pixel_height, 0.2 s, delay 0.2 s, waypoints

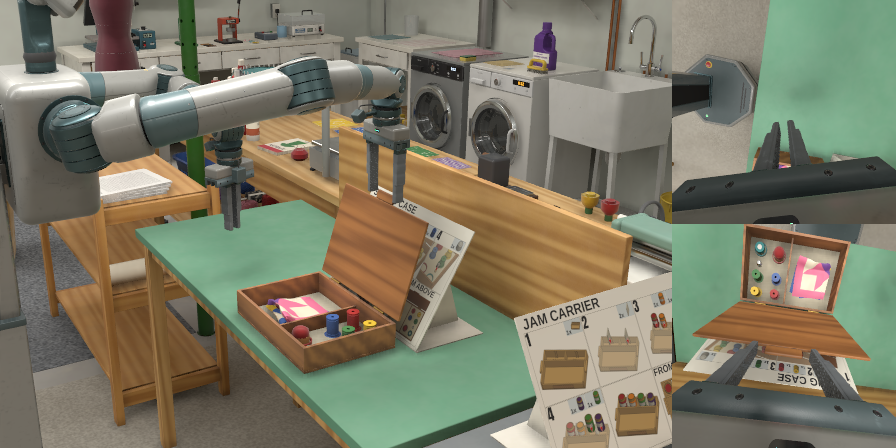R 114 599 1898, 0 100 0, -50 0 86, 96. L -273 736 2055, 0 100 0, 64 0 76, 14. Base. Camera 913, 0 34 94, 100 0 0

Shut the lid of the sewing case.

R384193308499500501500 L231223178 B500501500
